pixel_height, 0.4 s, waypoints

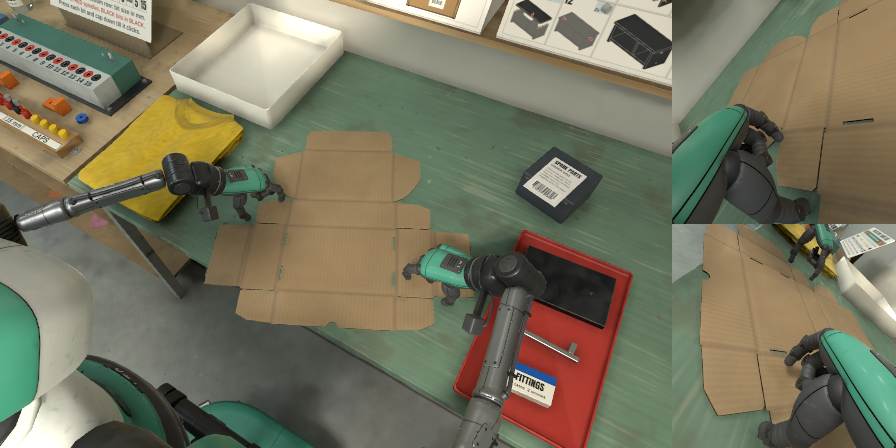R 130 813 387, -13 99 9, -80 -16 59, 47, tips 15 4 123, 15 89 124, 6 43 74, -10 40 66, -21 39 59. L -209 816 598, 14 99 6, -88 15 -45, 47, tips 15 -4 123, 15 -89 124, 6 -43 74, -10 -40 66, -21 -39 59. Base. Camera 838, -5 83 56, 100 6 0

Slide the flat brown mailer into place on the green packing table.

R425289017500501500499t498501500m500500500r501500500l500500500 L264208016500500500499t500500500m500500501r500500501l500500500 B500500500
